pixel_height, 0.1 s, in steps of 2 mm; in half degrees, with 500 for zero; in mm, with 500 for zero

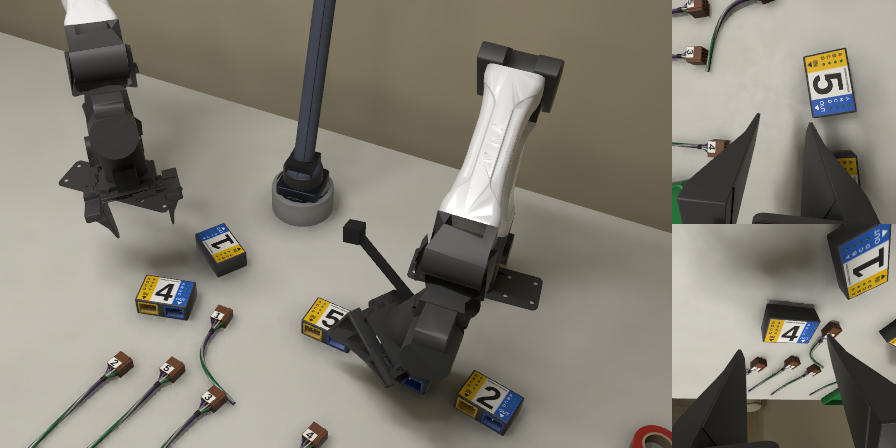R -238 819 838, 21 93 -31, 95 -11 30, 75. L 47 834 674, -51 84 18, 70 28 66, 43. Camera 1775, 3 69 72, 100 -4 0

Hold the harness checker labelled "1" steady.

R171212473496487507500 L315317468492525489499
